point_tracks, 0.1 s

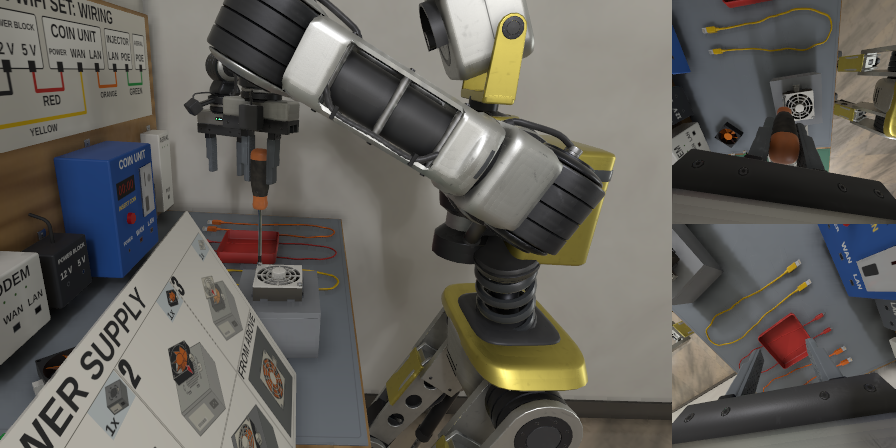R -240 -124 927, -6 94 34, -94 -17 29, 59. L -125 -81 697, -7 94 33, 95 16 -25, 29. Base. Camera 447, 6 -94 -34
0: (224.6, 110.6, 0.887)
1: (241.8, 169.2, 0.916)
2: (210.4, 164.5, 0.939)
10: (260.6, 98.5, 0.658)
11: (272.9, 175.9, 0.691)
12: (246.1, 172.0, 0.703)
base: (0.000, 0.000, 0.000)

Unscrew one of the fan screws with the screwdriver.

0: (224.3, 110.8, 0.887)
1: (241.6, 169.3, 0.916)
2: (210.2, 164.6, 0.939)
10: (260.4, 99.8, 0.659)
11: (262.6, 176.3, 0.691)
12: (255.7, 173.8, 0.705)
